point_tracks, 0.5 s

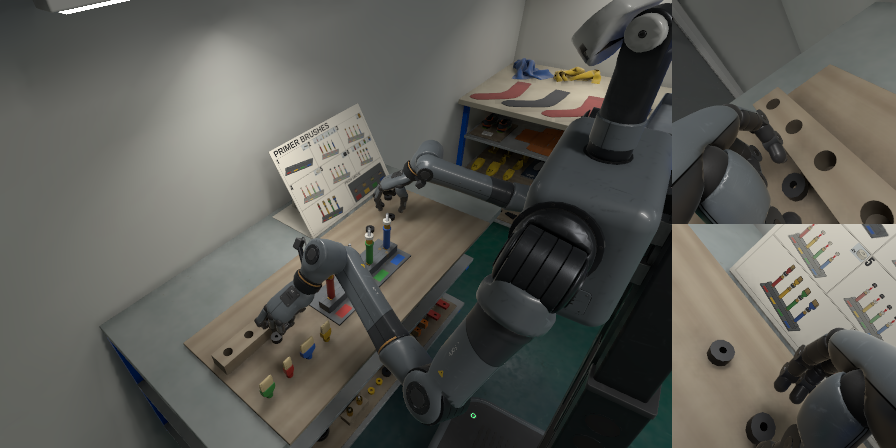R 174 -54 1357, 5 77 63, -93 -18 31, 46, tips 17 16 123, 26 78 125, 6 78 125, -13 40 67. L -127 233 1022, -5 66 75, 78 -44 44, 27, tips 17 -16 108, 27 -76 109, 6 -44 75, -13 -40 67. Camera 875, -6 -78 -63
0: (390.9, 174.1, 1.281)
1: (400.0, 207.8, 1.346)
2: (379.8, 204.2, 1.367)
3: (0.017, 0.016, 0.123)
4: (0.026, 0.078, 0.125)
5: (0.006, 0.078, 0.125)
6: (-0.013, 0.040, 0.067)
10: (279.4, 293.4, 0.932)
11: (289.9, 314.9, 1.032)
12: (273.4, 325.8, 1.011)
13: (0.017, -0.016, 0.108)
14: (0.027, -0.076, 0.109)
15: (0.006, -0.044, 0.075)
16: (-0.013, -0.040, 0.067)

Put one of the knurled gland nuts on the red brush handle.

6: (-0.013, 0.040, 0.068)
10: (274.2, 302.3, 0.932)
11: (283.7, 321.3, 1.035)
12: (269.2, 334.6, 1.010)
